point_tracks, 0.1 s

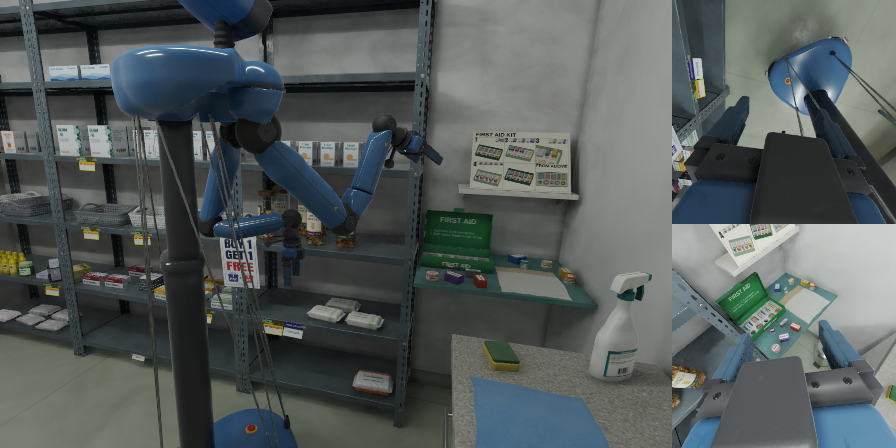R 312 -222 1285, 73 36 58, 55 20 -81, 94. L -166 200 1413, -2 97 23, -18 22 -96, 94. Base. Camera 594, 2 -97 -23
0: (404.3, 141.0, 1.216)
1: (414.1, 157.1, 1.332)
2: (438.9, 159.2, 1.239)
10: (290.7, 245.6, 1.386)
11: (286.3, 281.9, 1.358)
12: (295.3, 271.1, 1.468)
base: (0.000, 0.000, 0.000)

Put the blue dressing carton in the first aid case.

0: (404.2, 140.9, 1.215)
1: (414.1, 157.1, 1.332)
2: (438.9, 159.1, 1.239)
10: (290.6, 245.6, 1.386)
11: (286.2, 281.8, 1.358)
12: (295.2, 271.0, 1.467)
base: (0.033, 0.000, 0.012)
